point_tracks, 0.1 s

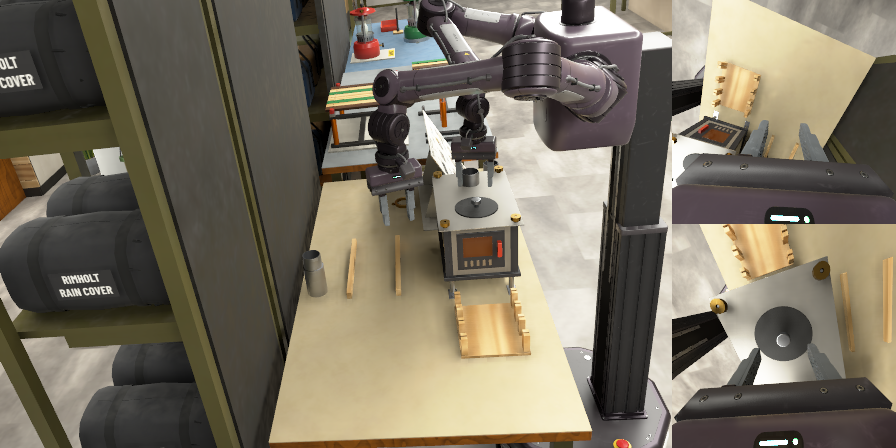R 370 -113 1688, 14 87 48, -95 -2 31, 67. L 135 -16 1378, 14 86 48, -97 21 -10, 44. Base. Camera 1061, -14 -87 -48
0: (472.6, 138.4, 1.630)
1: (490.8, 180.5, 1.674)
2: (457.6, 180.4, 1.702)
10: (392.1, 165.4, 1.320)
11: (383.3, 218.7, 1.375)
12: (411.5, 212.5, 1.381)
base: (0.000, 0.000, 0.000)

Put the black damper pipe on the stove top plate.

0: (472.7, 133.5, 1.624)
1: (492.8, 175.7, 1.667)
2: (455.9, 176.0, 1.696)
10: (391.9, 165.4, 1.320)
11: (383.1, 218.7, 1.375)
12: (411.3, 212.5, 1.381)
